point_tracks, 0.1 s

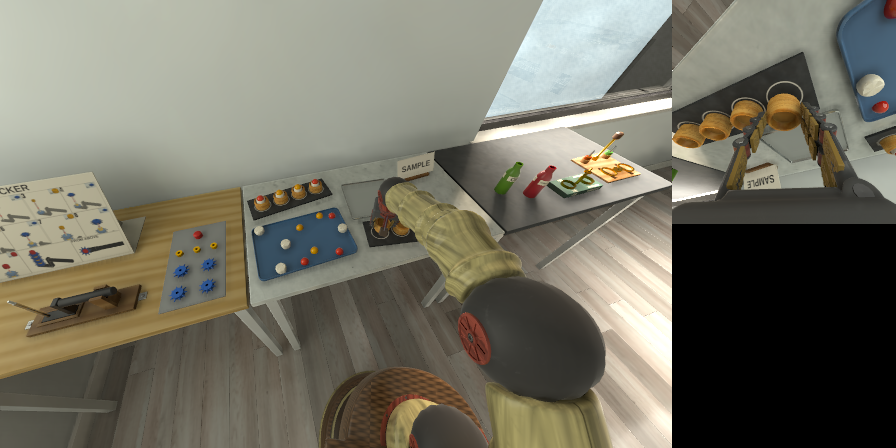R 177 -5 864, 9 27 96, -97 -18 14, 55. Base. Camera 731, 0 -64 -77
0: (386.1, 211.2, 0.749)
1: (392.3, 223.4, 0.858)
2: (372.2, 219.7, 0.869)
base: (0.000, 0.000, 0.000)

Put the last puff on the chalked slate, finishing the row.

0: (385.0, 213.7, 0.758)
1: (390.9, 225.3, 0.867)
2: (371.7, 221.8, 0.878)
